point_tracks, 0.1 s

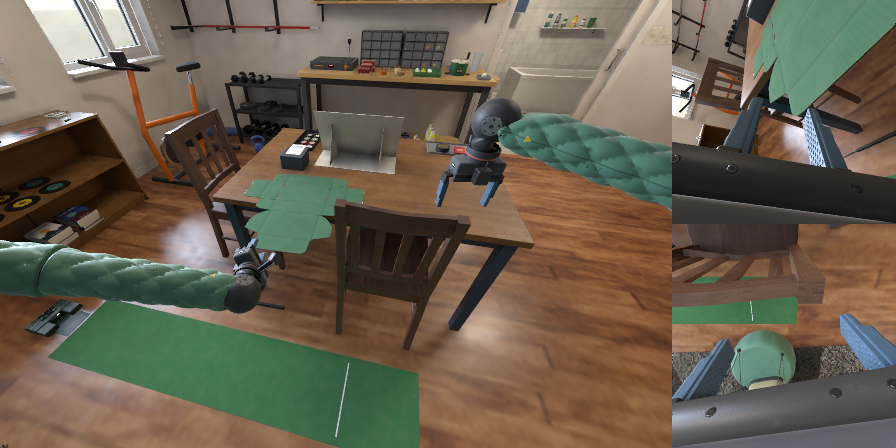R 334 -60 654, 0 75 66, 100 0 0, 110. L -241 77 765, -10 -41 91, 30 86 42, 43. Base. Head 0 40. Camera 637, 0 -75 -66
0: (478.3, 158.5, 0.574)
1: (436.4, 200.3, 0.654)
2: (485.4, 200.2, 0.654)
10: (248.9, 270.5, 0.656)
11: (261.5, 256.1, 0.778)
12: (252.7, 239.5, 0.751)
base: (0.000, 0.000, 0.000)
head: (-0.002, 0.700)

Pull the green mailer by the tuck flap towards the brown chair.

0: (478.3, 158.6, 0.575)
1: (436.4, 200.4, 0.654)
2: (485.4, 200.3, 0.654)
10: (252.0, 278.4, 0.682)
11: (265.3, 259.3, 0.800)
12: (258.7, 244.1, 0.769)
